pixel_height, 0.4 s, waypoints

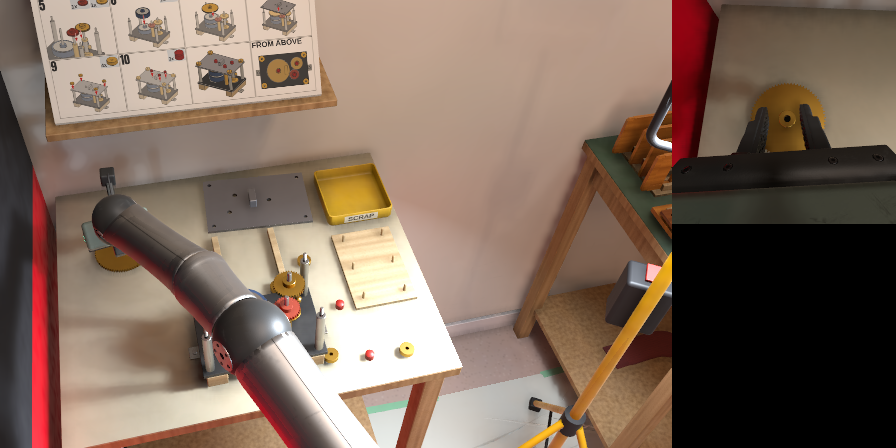R -343 1051 888, -24 82 53, 91 0 41, 34. Base. Camera 1100, 5 74 67, 100 -6 0

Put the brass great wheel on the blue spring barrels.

R120244023 B500500500
